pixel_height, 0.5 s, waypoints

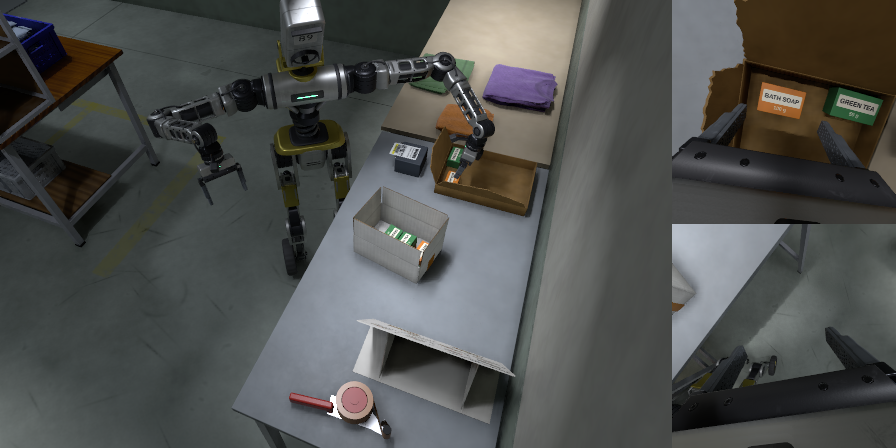R -402 1104 1040, 17 94 -29, -86 0 -51, 110. L 441 1308 1343, -22 97 10, 40 0 92, 99. Base. Camera 1411, -3 77 63, 100 4 0

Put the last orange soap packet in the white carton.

R227193307 L453176041500500500500 B500500500
